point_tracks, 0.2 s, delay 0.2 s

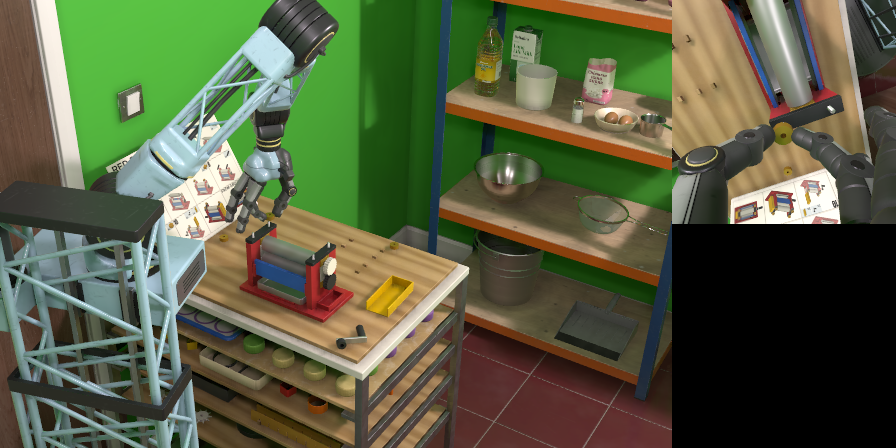R -166 -32 2298, -3 87 49, -84 25 -48, 17, tips 0 -22 175, 30 95 176, 0 19 178, -30 95 176. Base. Camera 1347, 0 -86 -51
0: (267.8, 166.8, 2.238)
1: (274.7, 208.4, 2.306)
2: (261.6, 212.0, 2.289)
3: (0.000, -0.022, 0.175)
4: (0.030, 0.095, 0.176)
5: (0.000, 0.019, 0.178)
6: (-0.030, 0.095, 0.176)
base: (0.000, 0.000, 0.000)

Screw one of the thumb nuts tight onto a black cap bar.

0: (267.7, 167.7, 2.243)
1: (271.1, 210.4, 2.306)
2: (263.4, 212.6, 2.294)
3: (0.000, -0.008, 0.170)
5: (0.000, -0.003, 0.170)
6: (-0.030, 0.094, 0.176)
